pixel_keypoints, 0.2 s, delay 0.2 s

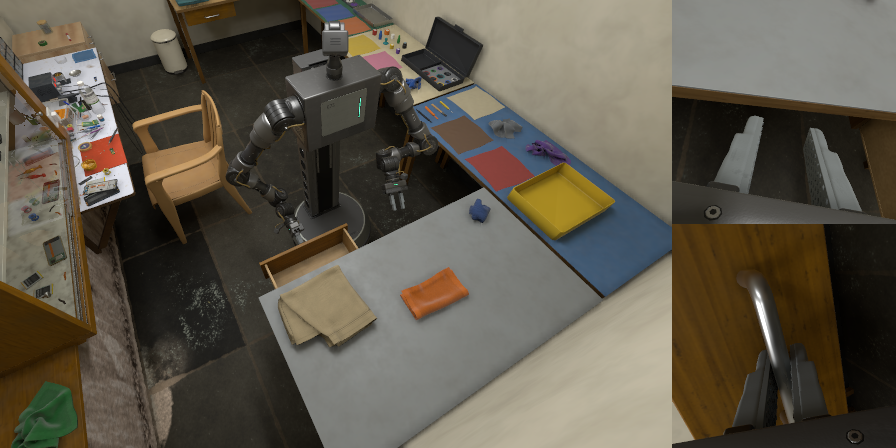R -163 114 1602, 45 88 -15, -19 26 95, 12. L 297 -80 1537, 21 98 3, -94 21 -26, 34. Base. Camera 2038, 1 -56 -83

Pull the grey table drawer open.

R454497505465528510464530501 L556437500556475500566472500 B500500500
